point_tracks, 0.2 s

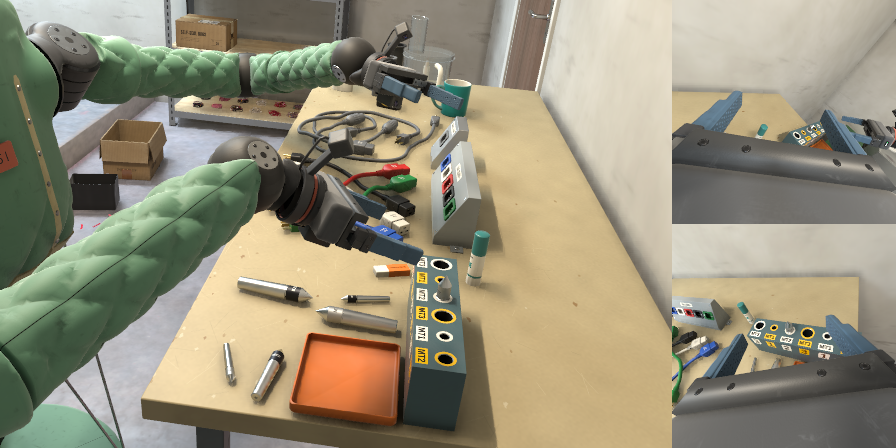R 71 9 836, 83 30 47, 30 46 -83, 110. L 168 -211 1112, 64 46 -62, -70 3 -71, 110. Camera 593, 7 -88 -46
0: (311.2, 199.8, 0.779)
1: (373.2, 207.5, 0.890)
2: (411.8, 255.7, 0.781)
10: (385.4, 75.2, 1.186)
11: (410.4, 93.6, 1.066)
12: (456.5, 101.7, 1.158)

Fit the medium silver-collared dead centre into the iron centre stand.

done
